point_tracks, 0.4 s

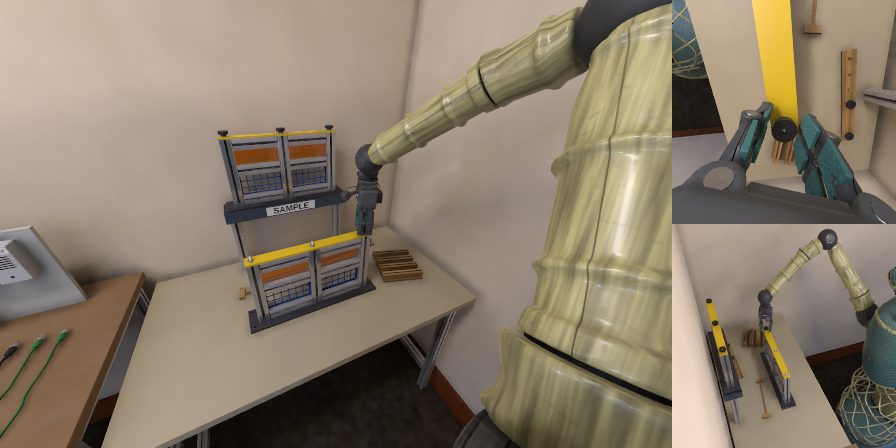R 96 7 777, -1 85 52, -3 -52 85, 40. Base. Head -31 30. Camera 679, 0 -87 -50
0: (365.6, 193.1, 0.714)
1: (363.8, 229.8, 0.751)
2: (361.5, 220.7, 0.802)
base: (0.000, 0.000, 0.000)
head: (-0.540, 0.523)

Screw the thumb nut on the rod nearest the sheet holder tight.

0: (366.0, 192.9, 0.716)
1: (367.0, 229.3, 0.754)
2: (358.9, 220.8, 0.801)
